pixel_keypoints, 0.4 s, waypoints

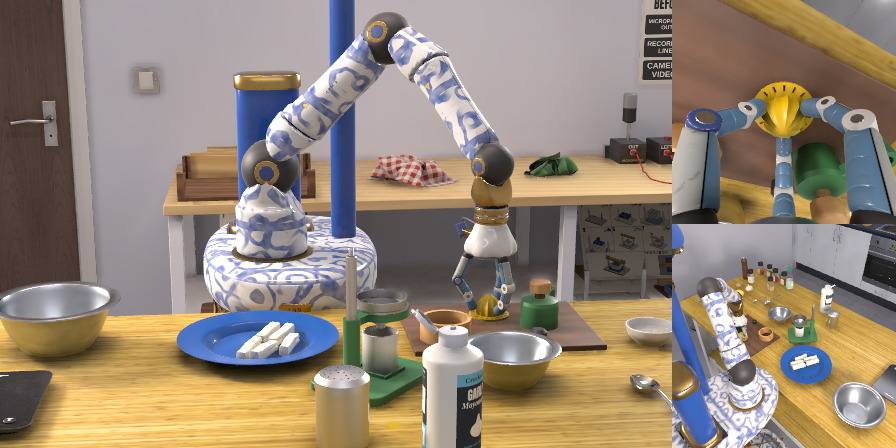R 273 140 1971, 1 97 24, 100 0 -4, 41, tips 0 -29 147, 24 14 147, -25 14 146. Base. Camera 641, -1 -97 -24

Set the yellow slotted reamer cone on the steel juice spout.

R651482490636580490662580490t500508497i489494496m511495497
